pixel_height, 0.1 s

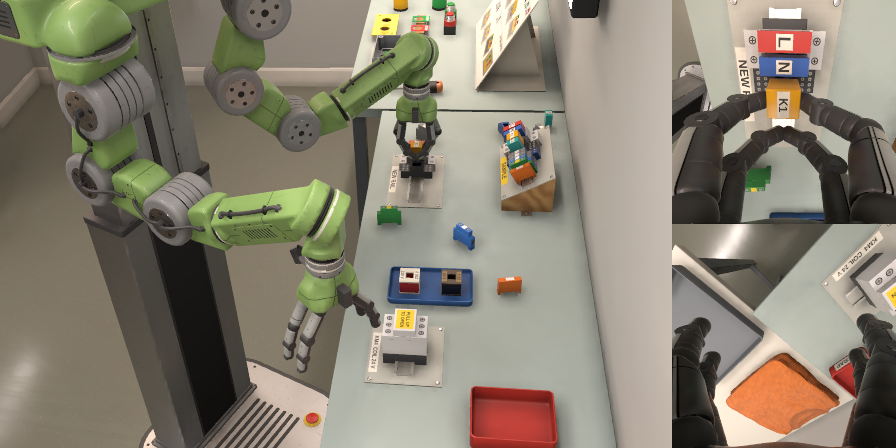R -70 949 921, 0 100 0, 79 0 61, 126, tips 18 -74 147, 18 74 147, -18 74 147, -18 -74 147. L 118 1054 1612, -1 100 0, 99 1 -15, 21, tips 18 18 146, 18 -19 146, -18 -5 146, -18 5 146. Base. Camera 1142, -4 62 79, 100 7 0

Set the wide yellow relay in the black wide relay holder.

R332335193r500500500 L416151082500500500485t500472485i500542475m500541469r500460469 B500500500
